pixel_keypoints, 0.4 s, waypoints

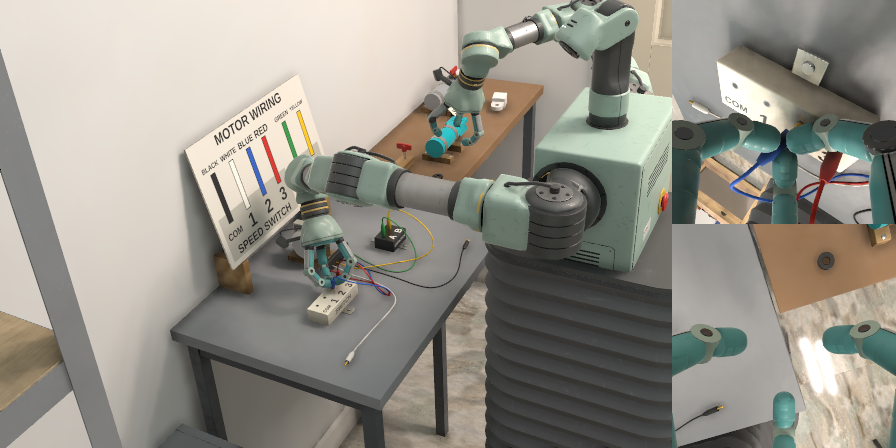R 279 -216 2016, -15 69 71, 97 -5 25, 60, tips 0 -37 139, 33 19 140, -33 19 139. L -7 130 1776, 23 97 -3, -19 8 98, 7, tips 0 11 131, 10 -6 132, -11 -5 132. Base. Camera 1076, -9 -85 -52

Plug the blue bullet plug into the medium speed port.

R628304500601364501630363500t500500500i500500500m500500500 L484509496495591500497592504t500498499i495502497m505502497 B500500500
